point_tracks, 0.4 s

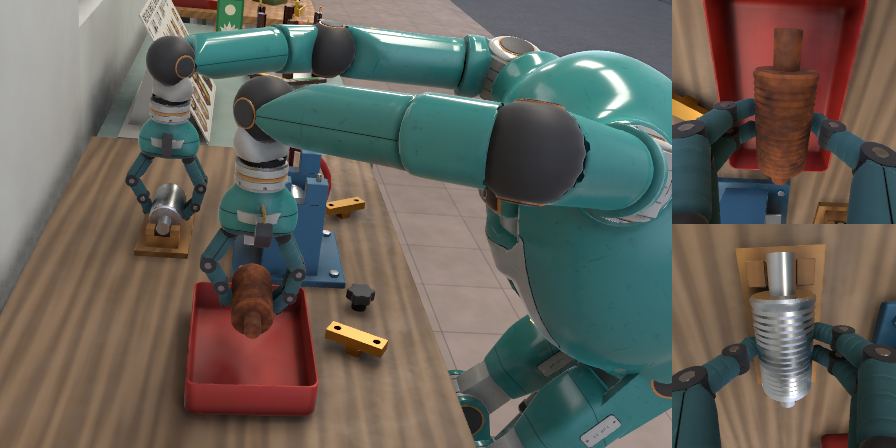R -268 -29 1219, -12 89 44, 99 7 14, 43, tips 0 -30 145, 12 31 147, -12 30 147. L -102 87 929, -11 90 41, -99 -6 -15, 43, tips 0 30 145, 12 -30 147, -12 -30 147. Base. Camera 590, 12 -89 -44
0: (168.3, 133.8, 1.167)
1: (146.0, 203.5, 1.214)
2: (186.3, 206.2, 1.223)
3: (0.000, -0.030, 0.145)
4: (0.012, 0.031, 0.147)
5: (-0.012, 0.030, 0.147)
10: (258.0, 204.1, 0.880)
11: (224.8, 293.4, 0.925)
12: (276.6, 295.7, 0.934)
13: (0.000, 0.030, 0.145)
14: (0.012, -0.030, 0.147)
15: (-0.012, -0.030, 0.147)
base: (0.000, 0.000, 0.000)

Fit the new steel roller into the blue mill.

0: (170.4, 105.8, 1.148)
1: (152.0, 178.1, 1.196)
2: (183.0, 180.6, 1.203)
3: (0.000, 0.004, 0.131)
4: (0.012, 0.004, 0.138)
5: (-0.012, 0.004, 0.139)
10: (260.5, 198.9, 0.878)
11: (232.7, 288.8, 0.924)
12: (272.4, 290.8, 0.931)
13: (0.000, -0.002, 0.133)
14: (0.012, -0.003, 0.138)
15: (-0.012, -0.003, 0.138)
